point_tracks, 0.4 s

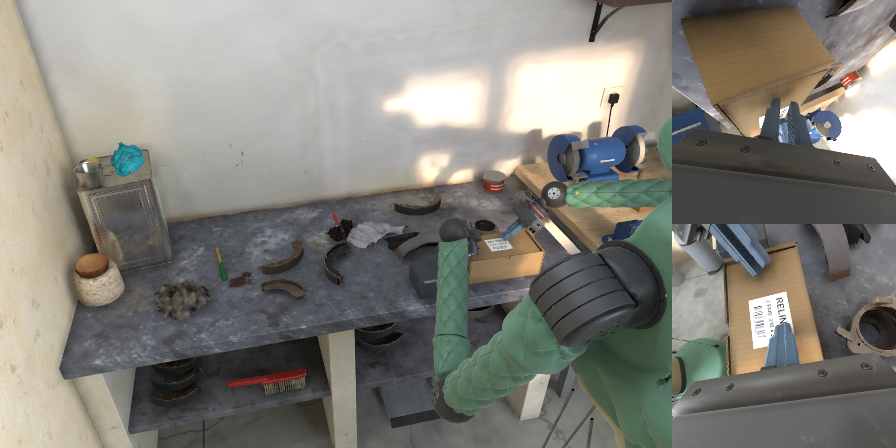R 573 41 1839, -68 66 33, -18 -58 79, 0. L 462 67 1805, 52 20 83, -16 -93 33, 12. Base. Camera 1209, -4 -82 -57
0: (532.9, 211.6, 1.799)
1: (505.9, 237.1, 1.831)
2: (503.4, 233.5, 1.847)
10: (462.4, 236.6, 1.706)
11: (473.2, 238.6, 1.810)
12: (475.6, 247.7, 1.800)
base: (0.000, 0.000, 0.000)

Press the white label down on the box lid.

0: (529.9, 210.6, 1.795)
1: (503.0, 236.2, 1.827)
2: (500.4, 232.7, 1.842)
10: (462.4, 237.5, 1.709)
11: (473.1, 239.5, 1.814)
12: (475.5, 248.9, 1.803)
